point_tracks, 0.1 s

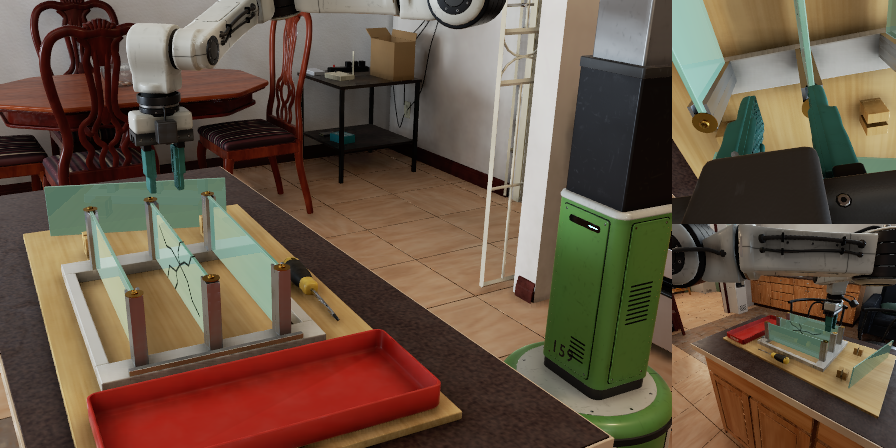R -288 -69 1273, -1 94 35, -90 15 -41, 36. Base. Camera 551, 1 -94 -35
0: (158.9, 111.6, 1.231)
1: (180.6, 179.9, 1.284)
2: (147.7, 184.0, 1.262)
base: (0.000, 0.000, 0.000)

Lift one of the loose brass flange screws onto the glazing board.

0: (143.7, 109.7, 1.236)
1: (165.6, 177.9, 1.290)
2: (132.6, 181.8, 1.267)
